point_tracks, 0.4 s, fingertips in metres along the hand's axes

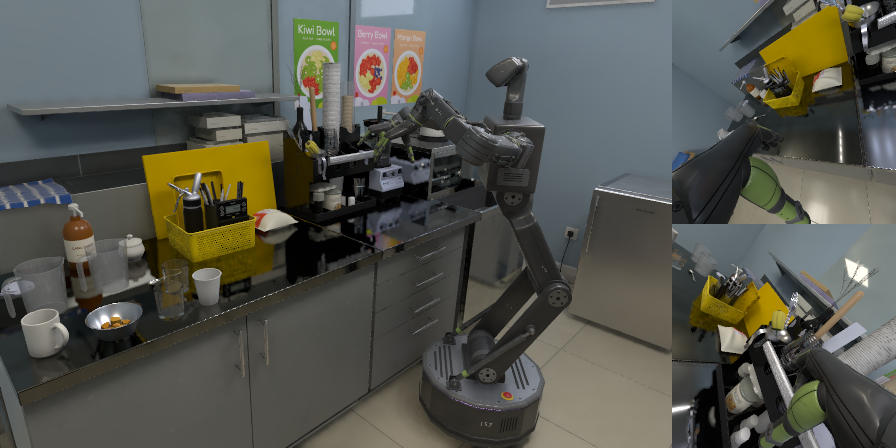R 156 -351 2131, -37 85 39, -93 -32 -17, 66, tips 15 -9 124, 15 101 125, 6 43 74, -10 40 66, -22 39 59. L 200 -221 1578, -2 94 34, 99 7 -15, 96, tips 15 12 123, 21 -106 124, 4 -106 125, -13 -107 122, -28 -104 102. Base. Camera 707, 2 -94 -33
0: (379.5, 122.5, 2.085)
1: (377.5, 150.0, 2.139)
2: (360.4, 143.5, 2.124)
3 thumb: (0.015, -0.009, 0.124)
4 index: (0.015, 0.101, 0.125)
5 middle: (0.006, 0.043, 0.074)
6 ring: (-0.010, 0.040, 0.066)
7 little: (-0.022, 0.039, 0.059)
10: (395.9, 122.5, 1.538)
11: (411.0, 159.1, 1.569)
12: (376.8, 157.4, 1.587)
13 thumb: (0.015, 0.012, 0.123)
14 index: (0.021, -0.106, 0.124)
15 middle: (0.004, -0.106, 0.125)
16 ring: (-0.013, -0.107, 0.122)
17 little: (-0.028, -0.104, 0.102)
base: (0.000, 0.000, 0.000)

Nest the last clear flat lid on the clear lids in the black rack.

0: (379.7, 122.7, 2.084)
1: (377.7, 150.3, 2.137)
2: (360.6, 143.7, 2.122)
7 little: (-0.021, 0.039, 0.059)
10: (395.7, 122.5, 1.539)
11: (410.8, 159.1, 1.570)
12: (376.5, 157.4, 1.588)
